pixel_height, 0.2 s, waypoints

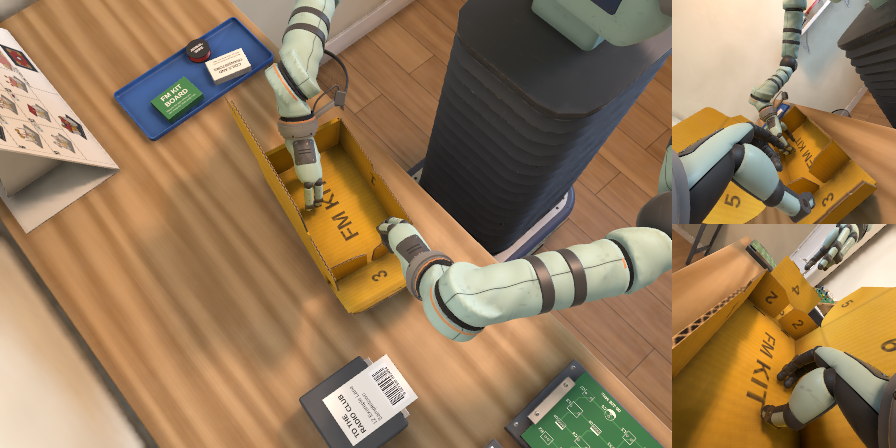R -56 962 476, -3 99 -11, 17 -10 -98, 35, tips 13 15 104, 18 63 105, 3 63 105. L 81 840 317, -10 98 18, 51 21 -84, 49, tips 15 -2 103, 14 -81 105, 4 -46 91. Base. Camera 979, -1 92 40, 100 1 0

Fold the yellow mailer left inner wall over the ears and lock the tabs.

R310193006498500500501t498500500i500500500m500500500 L397251138500500500532t498512501i504492500m499456514 B500500500
